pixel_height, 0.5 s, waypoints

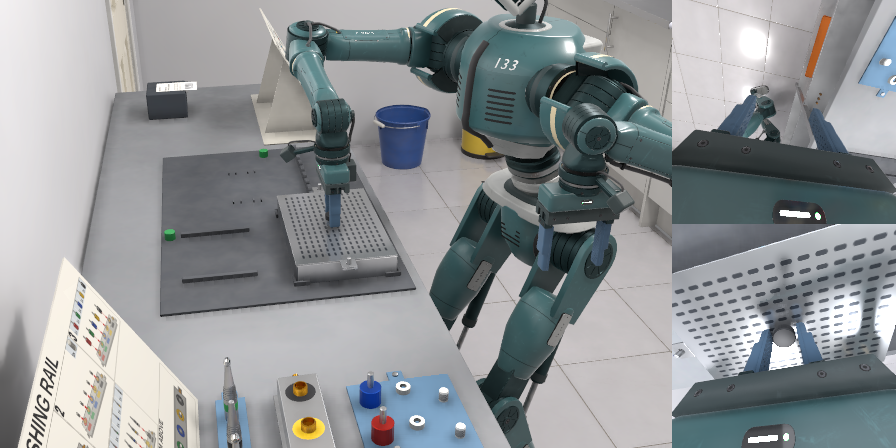R -12 720 1428, 0 100 0, -18 0 98, 34. L 352 613 1065, 0 100 0, -99 0 -16, 75. Base. Camera 785, 0 46 89, 100 1 0

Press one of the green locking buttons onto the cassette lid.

R330206084500501500510 L569257172 B500500500
